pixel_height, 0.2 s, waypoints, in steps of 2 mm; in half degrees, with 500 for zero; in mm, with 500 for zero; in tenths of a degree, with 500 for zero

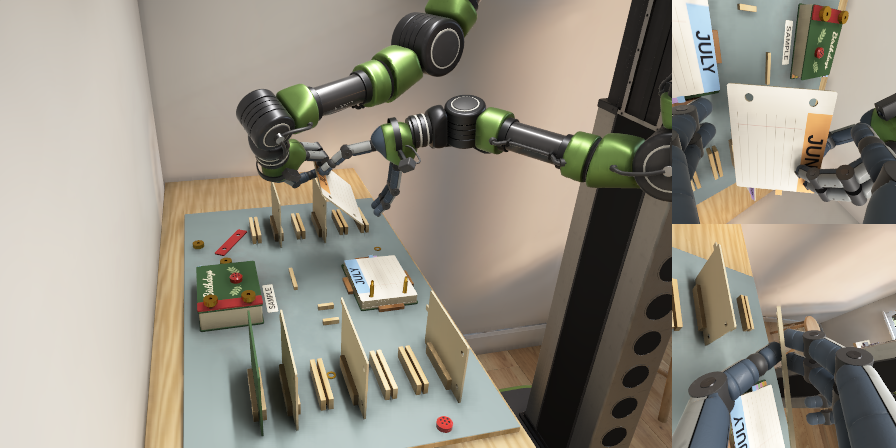R -27 442 1040, 57 43 70, 63 -78 -3, 0, tips 0 -8 144, 12 6 146, -12 6 146. L 39 449 969, -64 77 -2, -75 -64 -17, 120, tips 0 69 145, 12 -68 147, -12 -68 146. Base. Camera 1484, 1 48 88, 100 -1 0

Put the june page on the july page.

R317170520500501498500t500516491i500487494m500487494 L352187517500500498499t500500500i500501500m500500500 B500500500
